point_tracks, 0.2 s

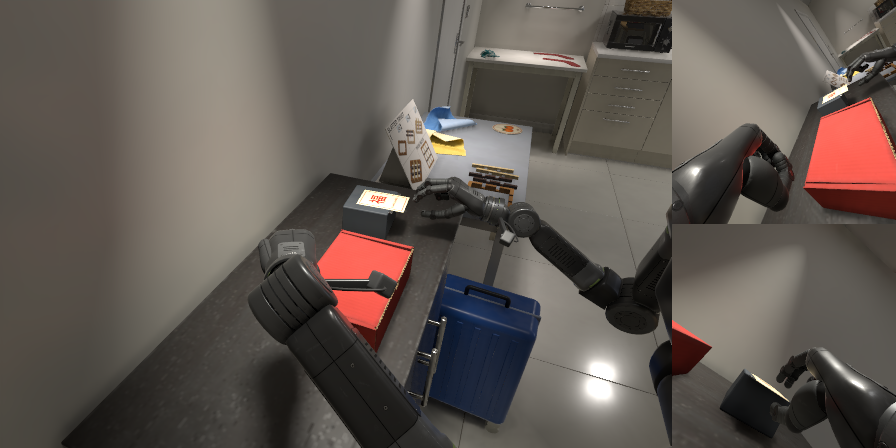R 205 -44 1012, -84 23 48, -43 -83 -35, 29, tips 15 25 124, 24 69 125, 6 69 125, -10 40 66, -21 39 60. L -55 81 662, -8 49 87, 10 87 -48, 0, tips 27 -47 85, 17 -51 126, 6 -44 80, -10 -41 72, -22 -39 65. Base. Camera 587, 2 -84 -54
0: (472.5, 190.6, 0.954)
1: (425.4, 212.9, 1.021)
2: (418.0, 195.5, 1.004)
3: (0.015, 0.025, 0.124)
4: (0.024, 0.069, 0.125)
5: (0.006, 0.069, 0.125)
6: (-0.010, 0.040, 0.066)
7: (-0.021, 0.039, 0.060)
10: (299.8, 239.9, 0.558)
11: (299.7, 281.5, 0.657)
12: (298.9, 269.5, 0.667)
13: (0.027, -0.047, 0.085)
14: (0.017, -0.051, 0.126)
15: (0.006, -0.044, 0.080)
16: (-0.010, -0.041, 0.072)
17: (-0.022, -0.039, 0.065)
base: (0.000, 0.000, 0.000)

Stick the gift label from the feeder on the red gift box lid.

0: (472.4, 190.6, 0.954)
1: (425.4, 213.0, 1.021)
2: (417.9, 195.4, 1.004)
3: (0.015, 0.024, 0.124)
6: (-0.010, 0.041, 0.065)
10: (299.9, 239.9, 0.558)
11: (299.8, 281.5, 0.657)
12: (299.0, 269.4, 0.667)
13: (0.024, -0.045, 0.082)
14: (0.017, -0.048, 0.125)
15: (0.007, -0.044, 0.075)
16: (-0.010, -0.041, 0.067)
17: (-0.022, -0.039, 0.059)
